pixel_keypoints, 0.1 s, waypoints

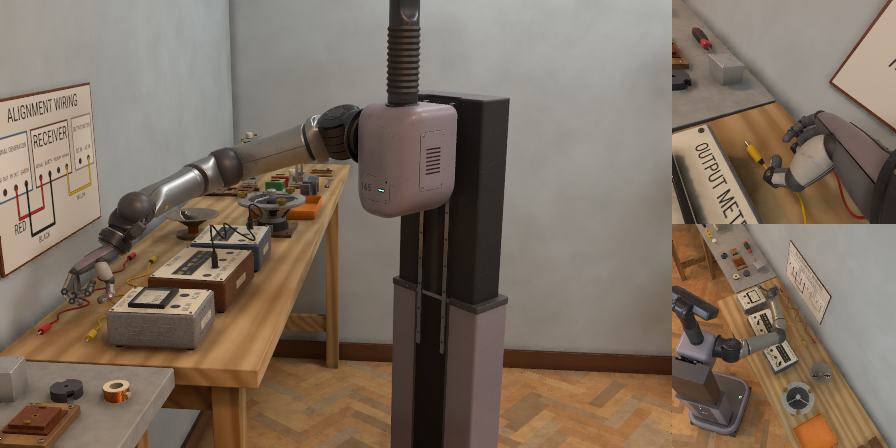R -450 150 1367, 13 98 -15, -95 8 -29, 13, tips 14 21 91, 14 57 91, 6 37 62, -8 34 55. Base. Camera 1418, 0 -96 -26

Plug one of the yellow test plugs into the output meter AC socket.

R252530499268624500245627499t500500500i499500500m500500499r500500499 B500500500
